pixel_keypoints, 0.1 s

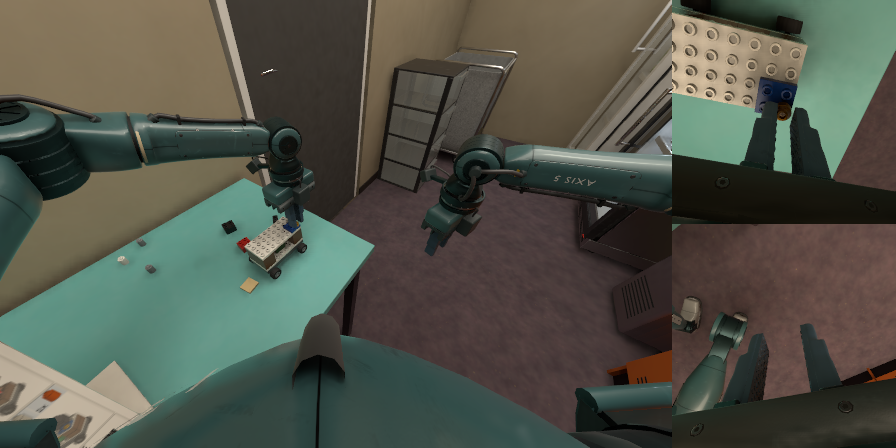R 222 47 495, 1 70 71, 80 -43 42, 30. L -100 -11 558, 1 70 72, 59 -58 56, 13. Base. Head -3 46. Camera 500, 0 -70 -72

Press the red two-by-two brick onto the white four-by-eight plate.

R619468500 L452430494
